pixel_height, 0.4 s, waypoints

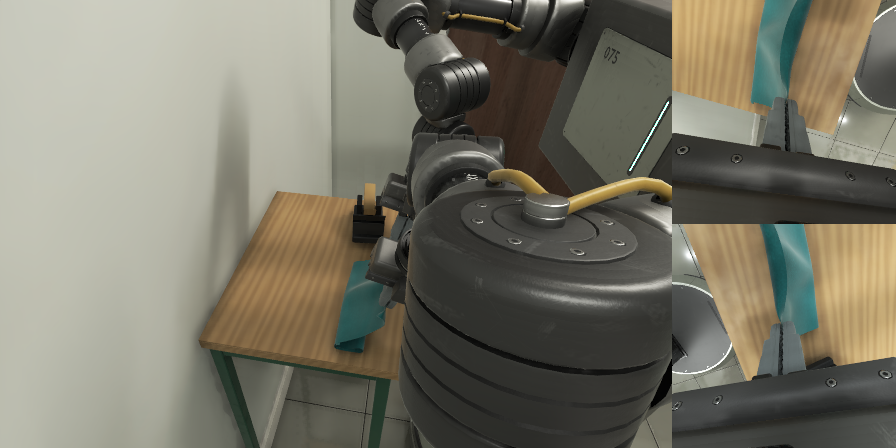R 108 478 524, -29 95 -15, -95 -26 20, 2. L 82 475 393, -21 94 26, 95 26 -19, 2. Base. Camera 589, 0 63 77, 100 0 0

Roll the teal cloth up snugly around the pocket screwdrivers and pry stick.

R412265060502500513498 L410322061502500511502 B500500500
